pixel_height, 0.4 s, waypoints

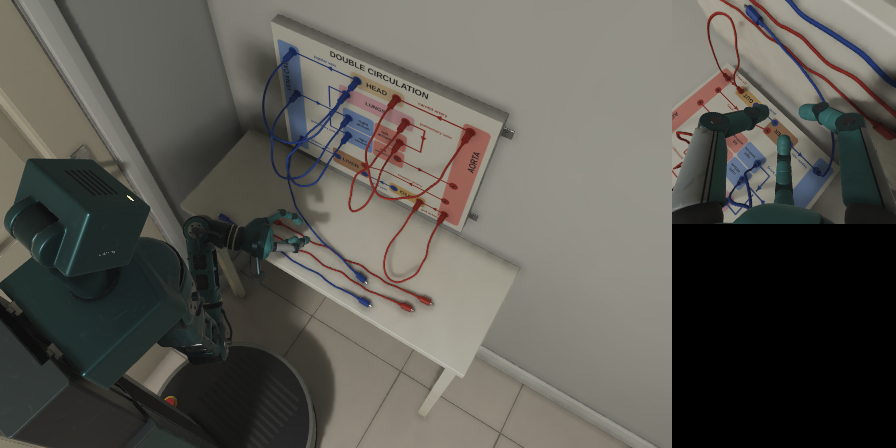R -116 1147 630, 78 49 38, -57 33 75, 42, tips 0 -29 153, 25 15 153, -25 15 153. Base. Camera 1262, -2 87 50, 100 2 0

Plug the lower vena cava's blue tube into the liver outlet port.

R316244096447517502500t500500500i500500500m500500500 B500500500
